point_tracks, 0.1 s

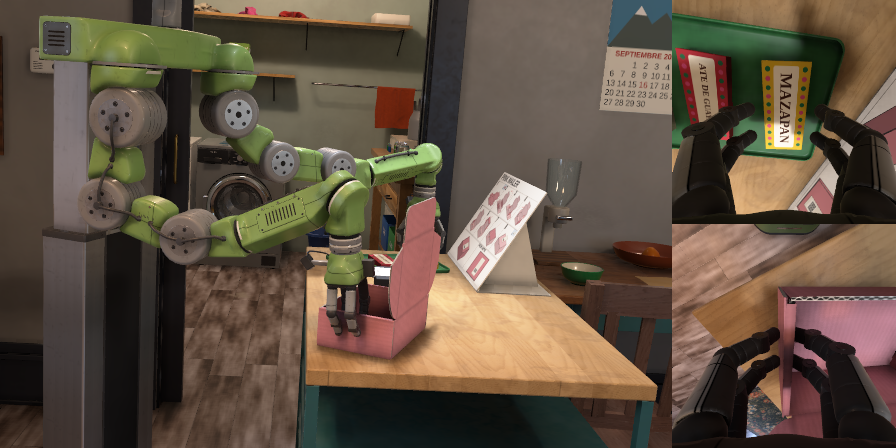R 26 194 1496, 5 97 24, 35 -24 90, 7, tips 18 -11 147, 18 12 147, -18 11 147, -18 -12 146. L 237 69 2241, -7 98 18, 92 -1 39, 66, tips 18 42 147, 18 -41 146, -18 -41 147, -18 41 146. Base. Camera 1364, 6 -98 -18
0: (345.6, 264.7, 1.467)
1: (346.1, 328.1, 1.483)
2: (350.9, 322.9, 1.508)
3: (0.018, -0.011, 0.147)
4: (0.018, 0.012, 0.147)
5: (-0.018, 0.011, 0.147)
6: (-0.018, -0.012, 0.146)
10: (422.4, 205.7, 2.219)
11: (432.0, 247.1, 2.258)
12: (405.3, 247.8, 2.224)
13: (0.018, 0.042, 0.147)
14: (0.018, -0.041, 0.146)
15: (-0.018, -0.041, 0.147)
16: (-0.018, 0.041, 0.146)
base: (0.000, 0.000, 0.000)

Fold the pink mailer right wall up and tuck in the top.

0: (346.0, 249.8, 1.458)
1: (346.4, 313.9, 1.474)
2: (351.7, 308.4, 1.501)
3: (0.018, -0.013, 0.147)
4: (0.018, 0.014, 0.147)
5: (-0.018, 0.013, 0.147)
6: (-0.018, -0.014, 0.146)
10: (420.8, 214.8, 2.224)
11: (430.7, 255.8, 2.264)
12: (403.7, 256.8, 2.229)
13: (0.018, 0.041, 0.147)
14: (0.018, -0.042, 0.146)
15: (-0.018, -0.042, 0.147)
16: (-0.018, 0.042, 0.146)
